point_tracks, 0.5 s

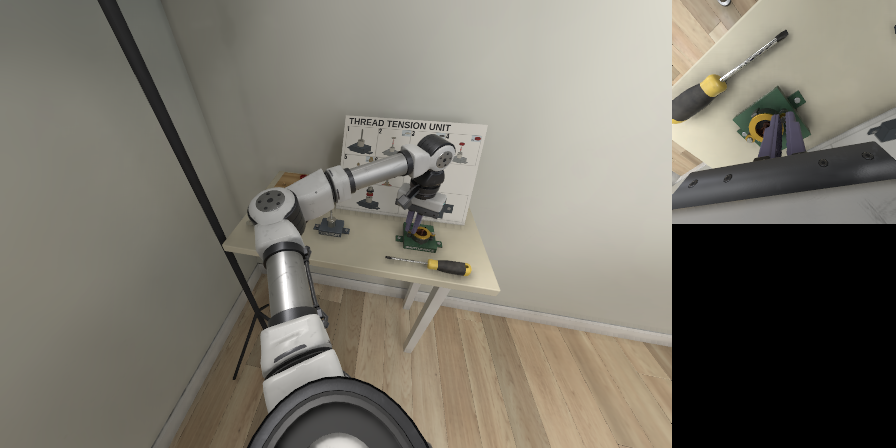R 216 10 648, 0 74 67, -84 -37 41, 8. Base. Head 1 42. Camera 496, 0 -74 -67
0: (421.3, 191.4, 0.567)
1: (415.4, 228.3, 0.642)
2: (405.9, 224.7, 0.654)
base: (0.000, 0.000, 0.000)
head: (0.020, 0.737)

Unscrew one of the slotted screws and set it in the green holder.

0: (421.5, 191.7, 0.566)
1: (414.0, 226.4, 0.648)
2: (407.3, 227.1, 0.646)
